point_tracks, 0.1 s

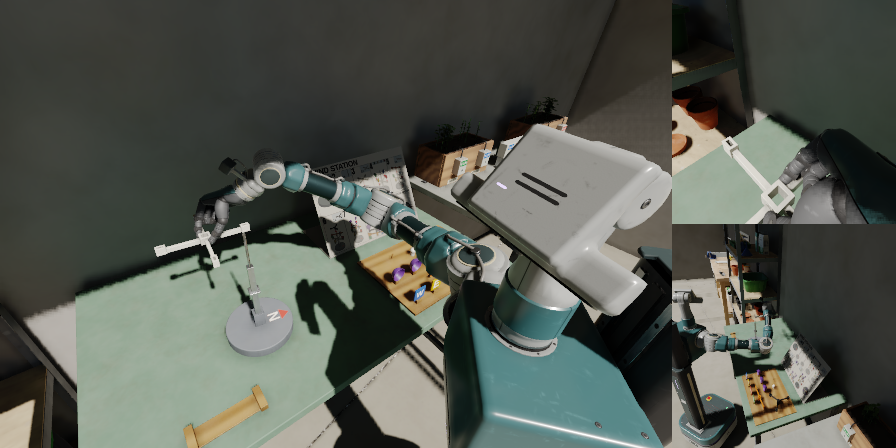R -308 27 743, -31 95 4, -86 -30 40, 15, tips 15 26 124, 15 66 125, 6 45 63, -11 43 56, -22 42 51. Base. Camera 683, 2 -83 -56
0: (219.6, 186.0, 0.738)
1: (209.7, 236.9, 0.736)
2: (199.5, 232.3, 0.750)
3: (0.015, 0.026, 0.124)
4: (0.015, 0.066, 0.125)
5: (0.006, 0.045, 0.063)
6: (-0.011, 0.043, 0.056)
7: (-0.022, 0.042, 0.051)
base: (0.000, 0.000, 0.000)

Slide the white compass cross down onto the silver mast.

0: (226.2, 176.1, 0.694)
1: (213.0, 229.2, 0.694)
2: (206.7, 226.4, 0.703)
3: (0.016, 0.042, 0.120)
4: (0.017, 0.049, 0.121)
6: (-0.011, 0.044, 0.056)
7: (-0.022, 0.042, 0.052)
